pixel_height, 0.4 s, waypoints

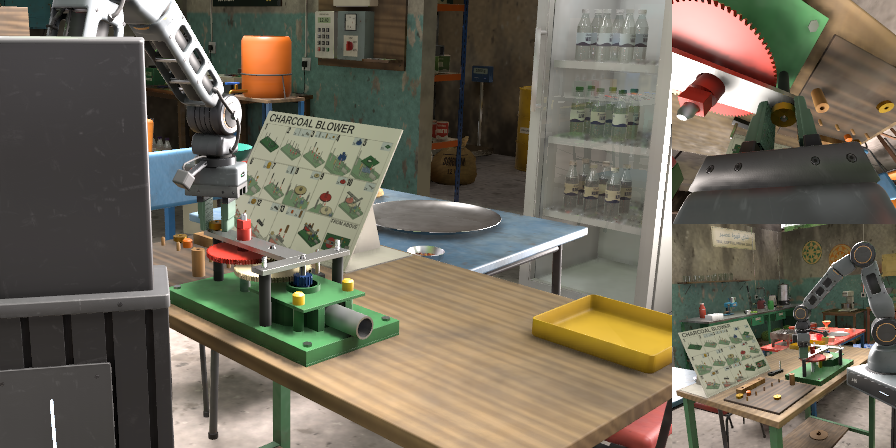R -201 345 1400, 1 100 1, -98 0 22, 27. Base. Camera 474, 0 24 97, 100 -1 0

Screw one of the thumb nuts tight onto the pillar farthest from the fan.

R216221129500500500515 B500500500
